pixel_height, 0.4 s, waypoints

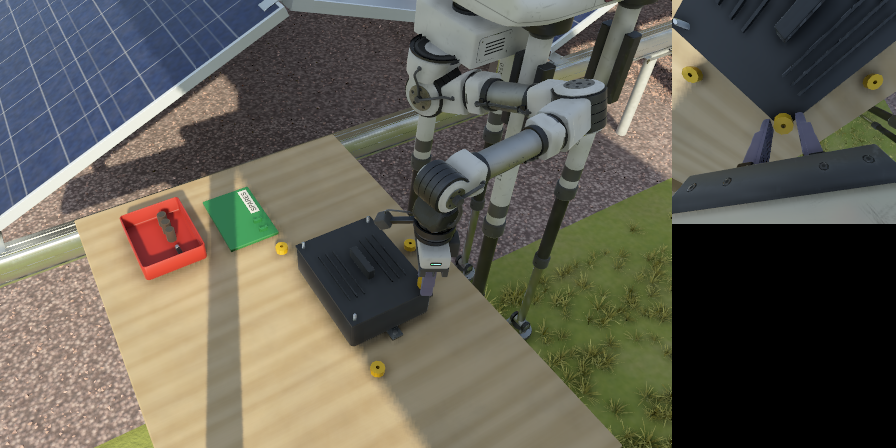R 159 828 693, 0 100 0, 1 0 100, 32. Base. Camera 914, 0 70 71, 100 0 0

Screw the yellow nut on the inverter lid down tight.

R425279087500475500483 B499500500
